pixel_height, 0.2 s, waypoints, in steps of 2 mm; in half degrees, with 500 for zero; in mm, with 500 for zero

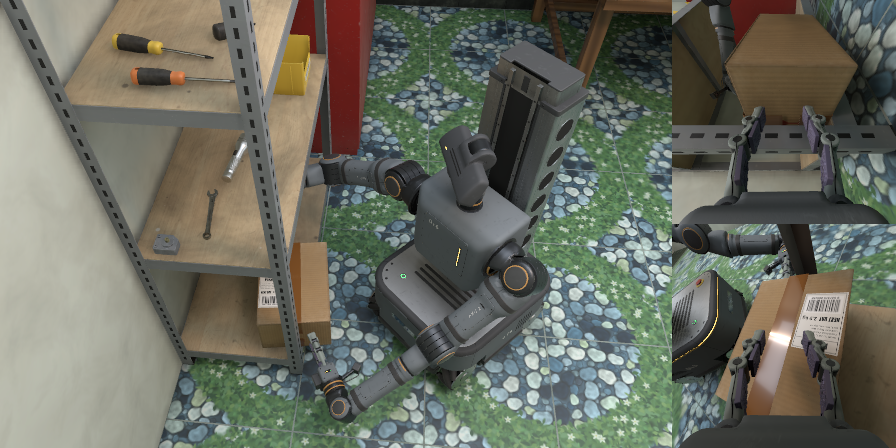R -218 1503 1064, 51 55 -66, -86 42 -30, 50. L -106 1629 853, -39 1 92, 3 100 0, 51. Camera 1812, -2 78 63, 100 2 0

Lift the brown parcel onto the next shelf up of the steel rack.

R273250155493514481499 L313342091
